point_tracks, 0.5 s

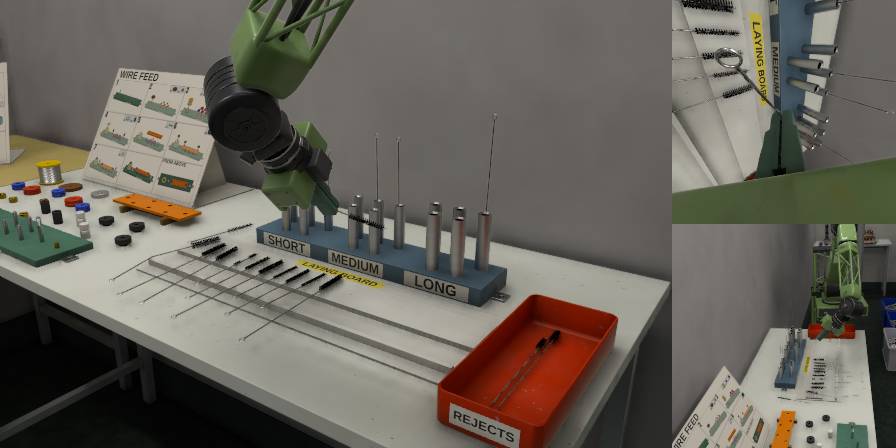R -3 -18 934, 46 53 72, 23 -85 48, 0. Base. Camera 1206, -1 -94 -33
0: (292.1, 162.6, 0.848)
1: (331.6, 216.7, 0.929)
2: (334.8, 205.2, 0.939)
base: (0.000, 0.000, 0.000)

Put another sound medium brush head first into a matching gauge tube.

0: (305.1, 113.8, 0.902)
1: (335.2, 165.9, 0.993)
2: (345.9, 158.9, 0.991)
